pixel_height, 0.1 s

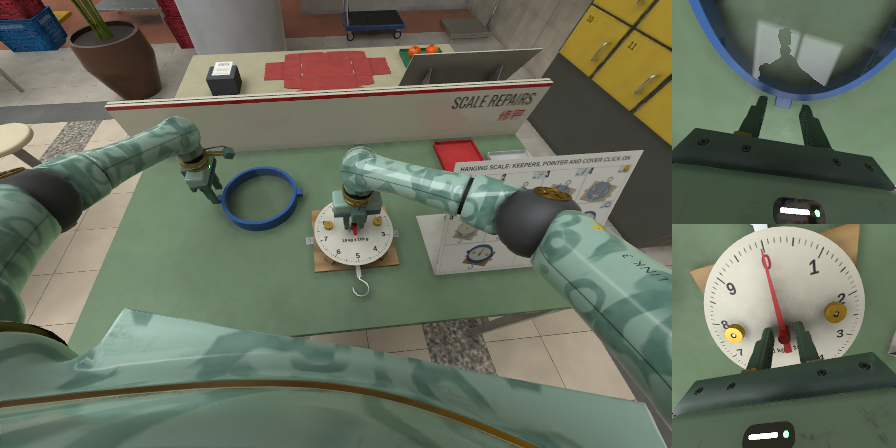R 49 562 350, 0 100 1, 100 0 10, 30. L -359 578 469, 0 100 1, 10 1 -99, 46. Base. Head 9 58. Camera 634, 0 85 53, 100 0 0

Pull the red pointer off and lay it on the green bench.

R353223072 L216192058499500500500 B500500500 E500500
